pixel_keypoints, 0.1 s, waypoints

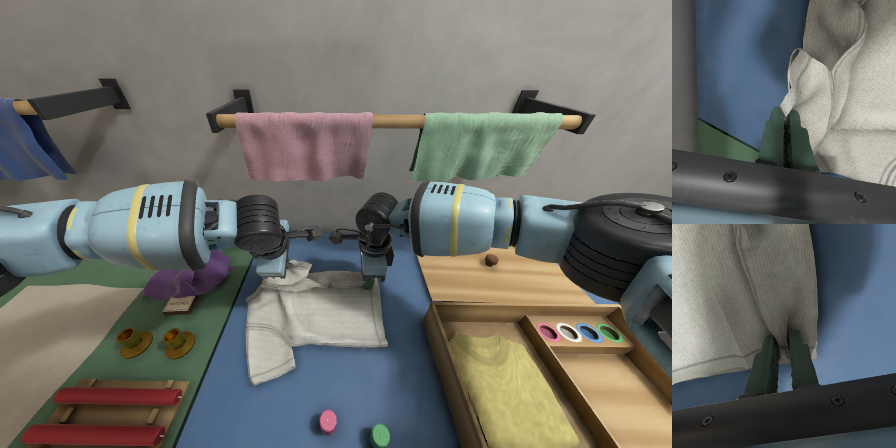R 81 146 565, -1 78 62, 2 -62 78, 13. L -124 94 540, 0 45 89, -1 89 -45, 4. Base. Head 0 38. Camera 479, 0 -79 -61

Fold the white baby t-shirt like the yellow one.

R536536494531594500530582488 L435529502448562504449553498 B500500500 E500505
